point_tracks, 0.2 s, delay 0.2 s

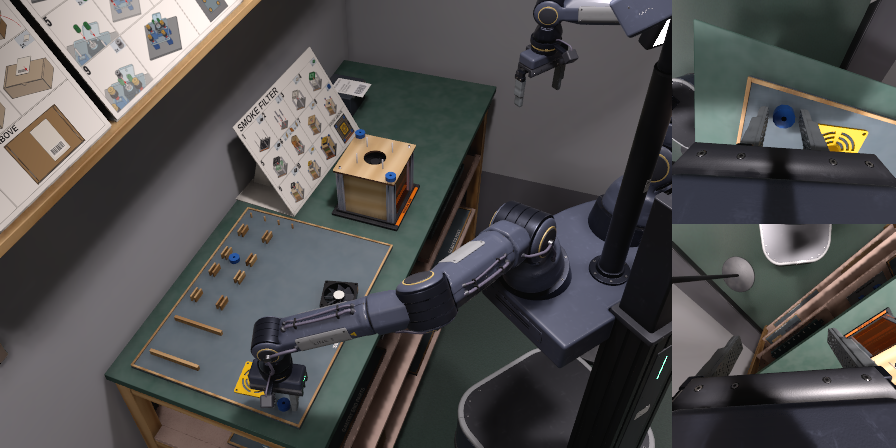R 493 -321 1739, 7 71 70, -85 40 -33, 110. L -111 381 1516, 7 72 70, -98 -9 19, 39. Base. Camera 1345, -7 -71 -70
0: (543.6, 47.9, 1.655)
1: (556.9, 82.4, 1.760)
2: (516.3, 100.6, 1.717)
10: (275.6, 369.5, 1.433)
11: (269.4, 399.8, 1.522)
12: (296.0, 403.7, 1.511)
base: (0.000, 0.000, 0.000)

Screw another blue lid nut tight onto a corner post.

0: (543.7, 47.9, 1.655)
1: (556.9, 82.4, 1.760)
2: (516.4, 100.6, 1.717)
10: (275.6, 369.6, 1.433)
11: (278.1, 401.2, 1.518)
12: (287.1, 402.6, 1.514)
